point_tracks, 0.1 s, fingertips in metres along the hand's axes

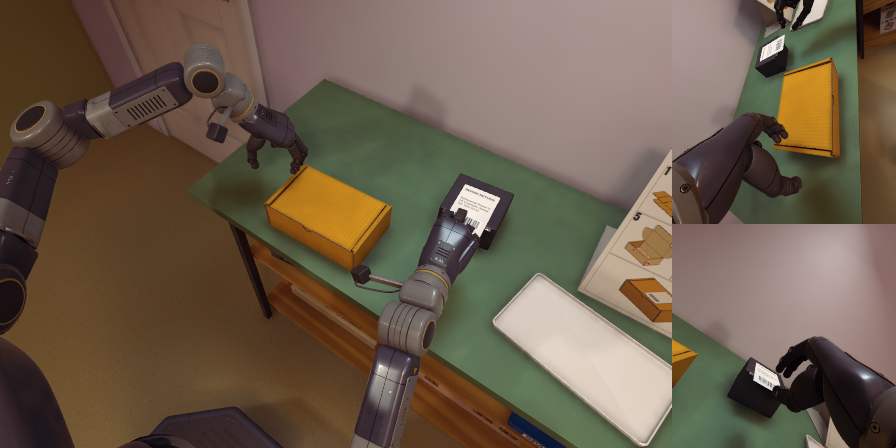R 206 15 802, 38 -13 91, 33 -91 -27, 19, tips 14 30 124, 23 64 125, 6 64 125, -10 40 66, -21 39 59. L -125 -121 898, -11 54 83, -99 -4 -10, 62, tips 15 -8 124, 23 -85 125, 6 -85 125, -10 -40 66, -21 -40 59. Base. Camera 1598, -3 -60 -80
0: (437.0, 242.1, 0.692)
1: (444.2, 240.6, 0.807)
2: (452.7, 221.4, 0.797)
3 thumb: (0.014, 0.030, 0.124)
4 index: (0.023, 0.064, 0.125)
5 middle: (0.006, 0.064, 0.125)
6 ring: (-0.010, 0.040, 0.066)
7 little: (-0.021, 0.039, 0.059)
10: (273.4, 120.3, 0.798)
11: (253.4, 162.5, 0.894)
12: (294.1, 164.9, 0.902)
13 thumb: (0.015, -0.008, 0.124)
14 index: (0.023, -0.085, 0.125)
15 middle: (0.006, -0.085, 0.125)
16 ring: (-0.010, -0.040, 0.066)
17 little: (-0.021, -0.040, 0.059)
base: (0.000, 0.000, 0.000)

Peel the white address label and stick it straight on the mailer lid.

0: (437.5, 247.1, 0.709)
1: (446.7, 242.9, 0.823)
2: (455.0, 224.3, 0.811)
6 ring: (-0.010, 0.041, 0.065)
10: (273.7, 120.5, 0.799)
11: (253.6, 162.6, 0.894)
12: (294.4, 165.0, 0.903)
17 little: (-0.022, -0.040, 0.059)
